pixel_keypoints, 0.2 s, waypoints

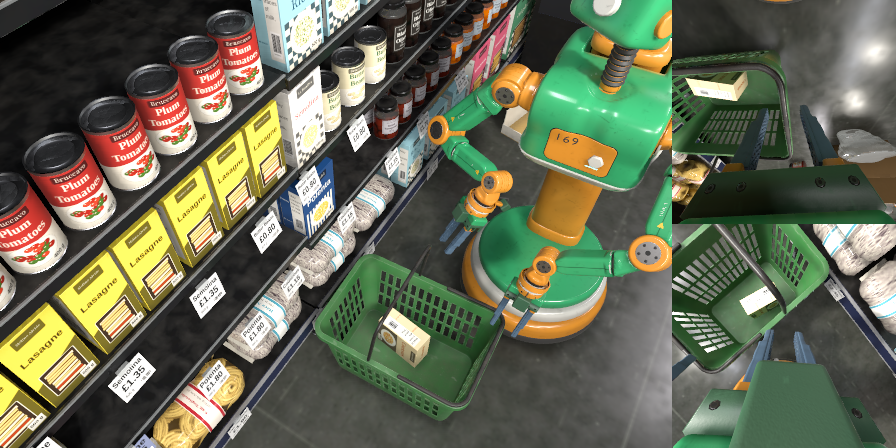R 285 50 1401, -36 64 68, -21 -77 61, 30. L 416 251 1349, -22 74 63, 84 47 -27, 46. Camera 1501, -4 -63 -78

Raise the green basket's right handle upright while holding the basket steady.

R628480511610539510605514515 L677602500672662496650646498
